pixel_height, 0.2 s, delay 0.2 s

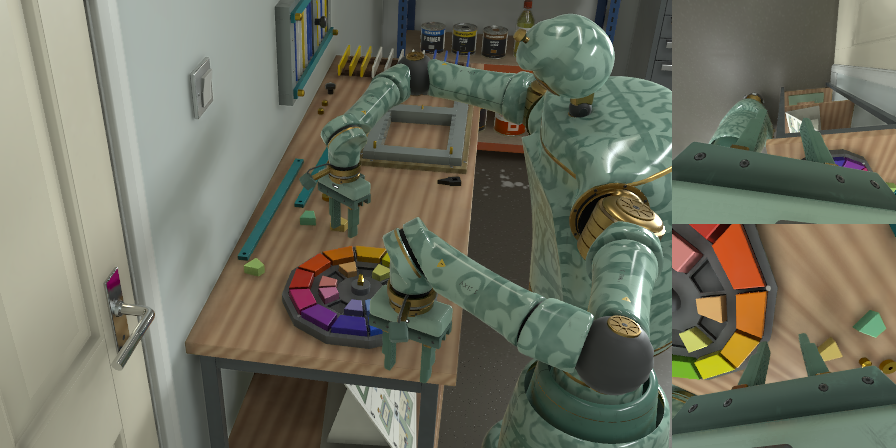R 12 912 1458, 0 100 0, -67 0 74, 41. L 103 827 925, 0 100 0, -87 0 49, 48. Base. Camera 973, 0 53 85, 100 1 0

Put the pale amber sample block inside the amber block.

R339212046501470500500 L407365146500500500500 B500500500
